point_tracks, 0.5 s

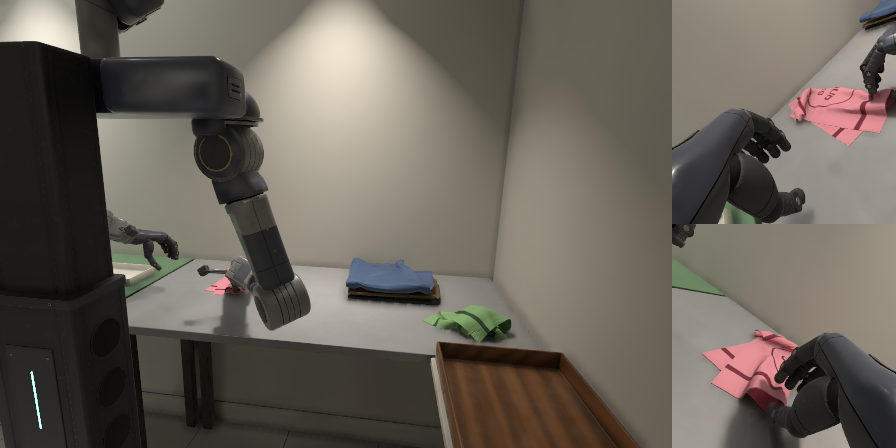R -323 195 1207, -22 71 66, -11 -69 71, 22, tips 15 28 125, 21 65 125, 4 66 125, -13 66 121, -28 68 109. L -541 119 1193, 23 87 43, -52 49 -70, 45, tips 15 -17 124, 21 -77 125, 4 -77 125, -13 -78 122, -28 -80 109. Base. Camera 1259, 2 -98 -21
0: (236.9, 259.3, 1.128)
1: (234.5, 288.8, 1.192)
2: (235.6, 278.2, 1.223)
3: (0.015, 0.028, 0.125)
4: (0.021, 0.065, 0.125)
5: (0.004, 0.066, 0.125)
6: (-0.013, 0.066, 0.121)
7: (-0.028, 0.068, 0.109)
10: (148.6, 227.6, 1.141)
11: (156.6, 266.0, 1.170)
12: (173.7, 254.6, 1.216)
13: (0.015, -0.017, 0.124)
14: (0.021, -0.077, 0.125)
15: (0.004, -0.077, 0.125)
16: (-0.013, -0.078, 0.122)
17: (-0.028, -0.080, 0.109)
base: (0.000, 0.000, 0.000)

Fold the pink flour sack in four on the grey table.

0: (236.7, 257.6, 1.106)
1: (234.0, 289.4, 1.166)
2: (235.0, 276.5, 1.202)
3: (0.015, 0.023, 0.125)
4: (0.021, 0.070, 0.125)
5: (0.004, 0.070, 0.125)
6: (-0.013, 0.070, 0.121)
7: (-0.028, 0.072, 0.109)
10: (148.6, 227.6, 1.141)
11: (156.6, 266.0, 1.170)
12: (173.6, 254.7, 1.216)
14: (0.021, -0.076, 0.125)
17: (-0.028, -0.079, 0.109)
